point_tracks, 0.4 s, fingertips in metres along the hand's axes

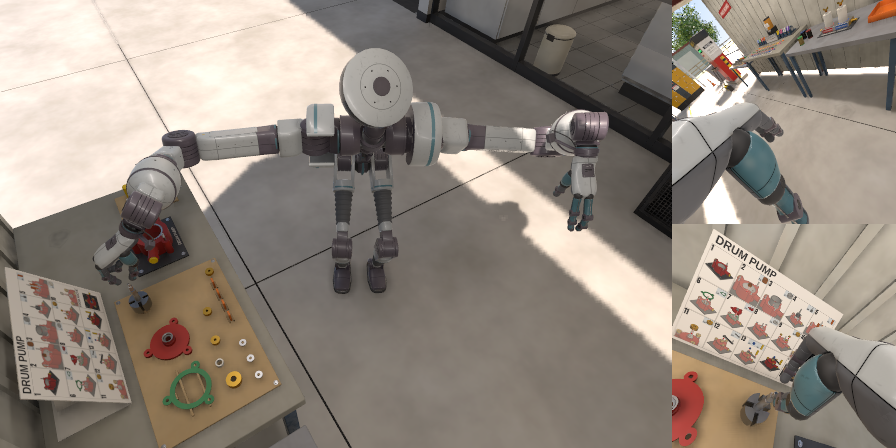R -625 159 1268, -3 68 73, -92 27 -29, 8, tips 22 38 153, 23 79 155, 9 54 93. L 710 -47 1327, 0 66 75, -2 -75 66, 119, tips 21 14 152, 30 -130 154, 6 -130 154. Base. Camera 1230, 0 -66 -75
0: (108.7, 251.1, 1.180)
1: (128.2, 275.3, 1.272)
2: (118.1, 278.2, 1.264)
3 thumb: (0.022, 0.038, 0.153)
4 index: (0.023, 0.079, 0.155)
5 middle: (0.009, 0.054, 0.093)
10: (581.5, 179.1, 1.237)
11: (556.7, 191.8, 1.373)
12: (573.6, 224.6, 1.282)
13 thumb: (0.021, 0.014, 0.152)
14 index: (0.030, -0.130, 0.154)
15 middle: (0.006, -0.130, 0.154)
base: (0.000, 0.000, 0.000)

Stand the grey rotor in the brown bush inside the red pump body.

0: (113.5, 259.4, 1.201)
1: (132.3, 282.6, 1.293)
2: (122.5, 285.5, 1.285)
4 index: (0.024, 0.078, 0.155)
5 middle: (0.008, 0.054, 0.093)
10: (581.5, 179.2, 1.237)
11: (556.7, 191.9, 1.373)
12: (573.6, 224.8, 1.281)
